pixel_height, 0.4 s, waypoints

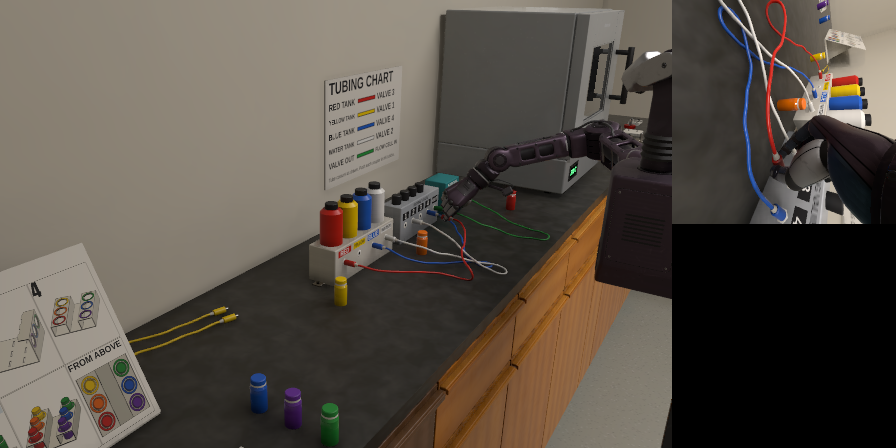R 309 588 1640, -33 83 45, -71 10 -70, 2, tips 13 29 104, 14 50 105, 6 38 52, -8 36 47, -19 35 42. Base. Camera 653, 0 35 94, 100 -1 0

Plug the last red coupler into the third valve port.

R438216058508474507498t501507498i500492497m500500500r499500501l500500500 B500500500
